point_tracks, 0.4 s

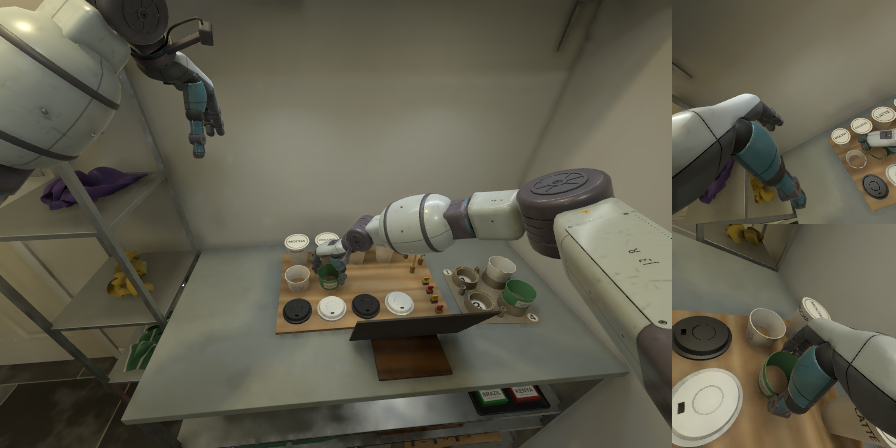R -22 175 935, 1 81 59, -80 -35 49, 79, tips 21 8 153, 34 108 155, 9 107 154. L -277 -186 574, 0 81 58, 12 58 -81, 119, tips 22 14 152, 30 -130 154, 6 -130 154. Base. Camera 747, 0 -81 -58
0: (327.9, 246.9, 0.864)
1: (340.1, 278.9, 0.911)
2: (318.1, 266.6, 0.959)
3: (0.021, 0.008, 0.153)
4: (0.034, 0.108, 0.155)
5: (0.009, 0.107, 0.154)
10: (189.5, 73.7, 0.504)
11: (197.4, 148.3, 0.518)
12: (215.0, 127.7, 0.630)
13: (0.022, 0.014, 0.152)
14: (0.030, -0.130, 0.154)
15: (0.006, -0.130, 0.154)
base: (0.000, 0.000, 0.000)

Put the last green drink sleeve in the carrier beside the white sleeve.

0: (327.9, 246.4, 0.864)
1: (338.0, 277.3, 0.915)
2: (319.8, 267.2, 0.955)
3: (0.021, 0.015, 0.153)
4: (0.034, 0.105, 0.155)
5: (0.009, 0.104, 0.154)
10: (189.5, 73.8, 0.505)
11: (197.4, 148.3, 0.519)
12: (215.0, 127.7, 0.631)
